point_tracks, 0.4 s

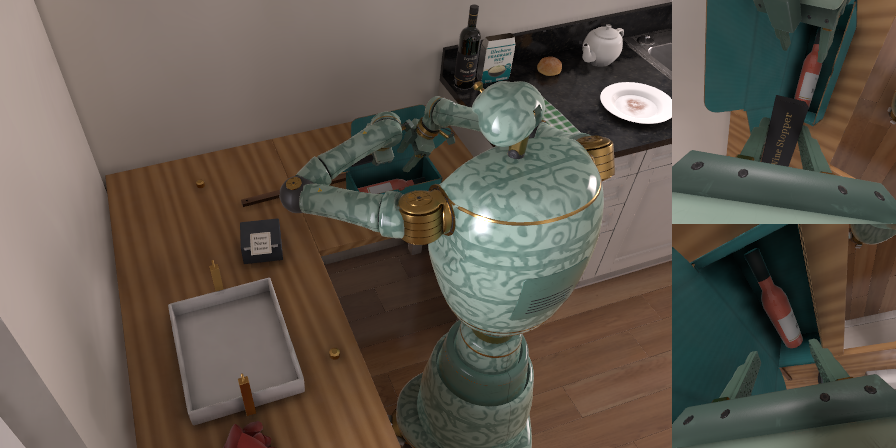R 212 -203 1993, -43 58 69, 17 80 -57, 68. L 110 -205 1858, -10 18 98, 28 95 -15, 40. Base. Camera 1467, -2 -70 -72
0: (423.8, 131.3, 1.911)
1: (400.1, 147.3, 2.019)
2: (406.7, 168.4, 1.968)
10: (379.8, 139.3, 1.741)
11: (375.8, 161.8, 1.854)
12: (370.0, 142.6, 1.863)
base: (0.000, 0.000, 0.000)

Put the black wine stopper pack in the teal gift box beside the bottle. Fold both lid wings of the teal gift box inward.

0: (463.5, 121.2, 1.919)
1: (438.1, 133.4, 2.031)
2: (435.5, 152.4, 1.975)
10: (386.6, 141.5, 1.798)
11: (382.6, 167.6, 1.904)
12: (376.6, 150.3, 1.920)
